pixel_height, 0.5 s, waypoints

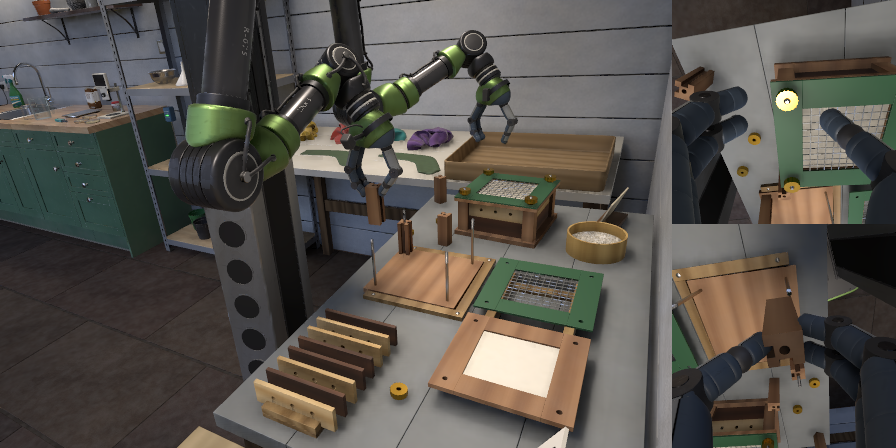R 41 333 908, -3 100 1, -83 -3 55, 18, tips 0 -17 143, 12 17 146, -12 18 146. L 385 360 1298, 0 100 0, 70 0 -71, 53, tips 0 36 145, 12 -35 147, -12 -35 147. Base. Camera 565, -4 40 91, 99 10 0

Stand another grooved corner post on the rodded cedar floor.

R371197206501496501485t500525488i500478491m500476489 L491135205500500500501t500500500i500499500m500499500
